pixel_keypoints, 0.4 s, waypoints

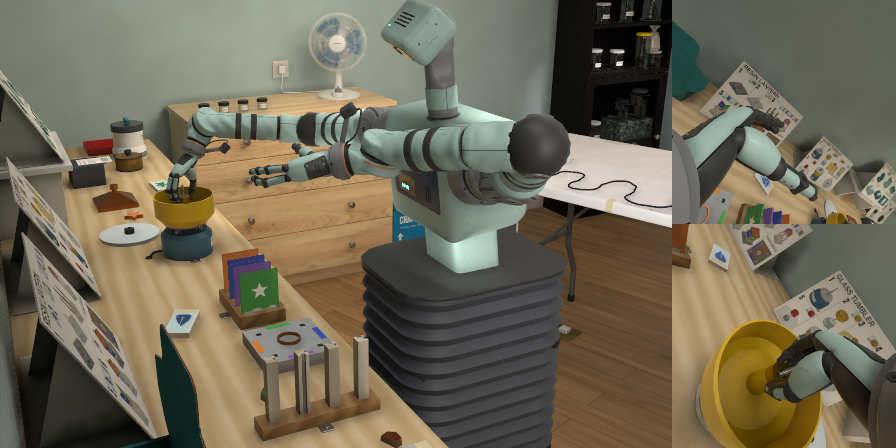R -399 -70 2063, 1 94 34, -65 26 -71, 27, tips 13 20 104, 17 60 105, 4 58 105. L -107 -113 1404, -64 -20 74, 70 -53 47, 81, tips 13 10 103, 18 -89 104, 3 -89 105. Base. Camera 783, -2 -94 -34

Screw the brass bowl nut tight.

R344393500353457495342460505t500513498i500495500m500495499 L481419500 B500500500
